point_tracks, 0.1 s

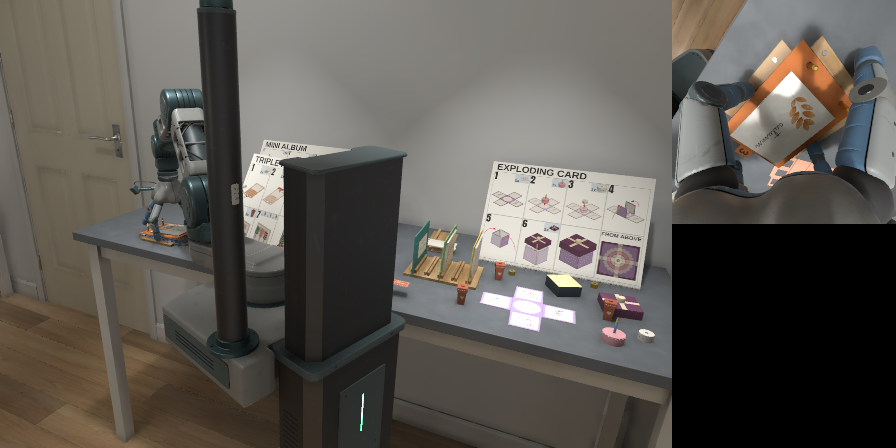R -510 16 1497, -3 94 33, 41 -29 86, 107, tips 0 -63 158, 111 0 148, 0 63 158, -112 0 148. Base. Camera 557, 3 -94 -33
0: (168.5, 191.0, 1.457)
1: (157.0, 234.4, 1.443)
2: (185.7, 222.1, 1.552)
3: (0.000, -0.063, 0.158)
4: (0.111, 0.000, 0.148)
5: (0.000, 0.063, 0.158)
6: (-0.112, 0.000, 0.148)
base: (0.000, 0.000, 0.000)

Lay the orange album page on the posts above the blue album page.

0: (168.5, 190.8, 1.457)
1: (157.4, 234.1, 1.444)
2: (185.4, 222.1, 1.550)
3: (0.000, -0.062, 0.158)
5: (0.000, 0.062, 0.158)
